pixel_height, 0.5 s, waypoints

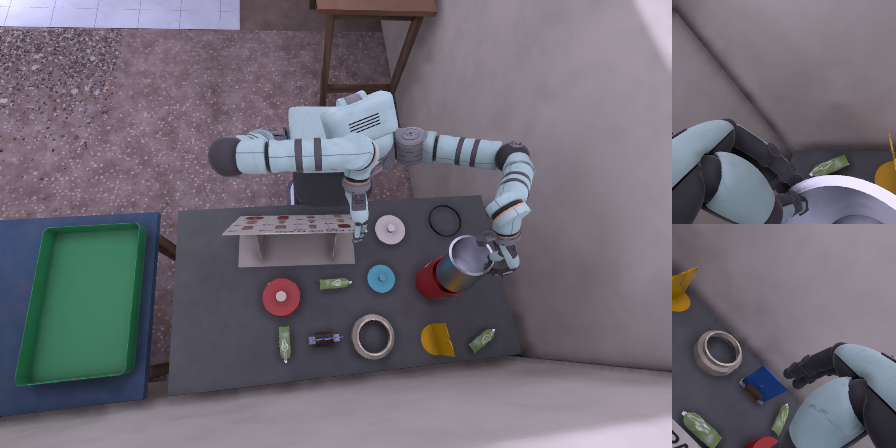R 131 788 279, 0 100 0, 9 0 -100, 81, tips 13 -10 103, 18 89 104, 3 90 105. L 499 822 167, -16 97 -19, -76 0 64, 0, tips 12 -31 104, 19 -42 104, 6 -45 105. Base. Camera 1172, 9 94 32, 100 -10 0

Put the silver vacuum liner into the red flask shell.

R355221385500500500500 L488270352507499494499t508463476i496515492m497521486 B501500500
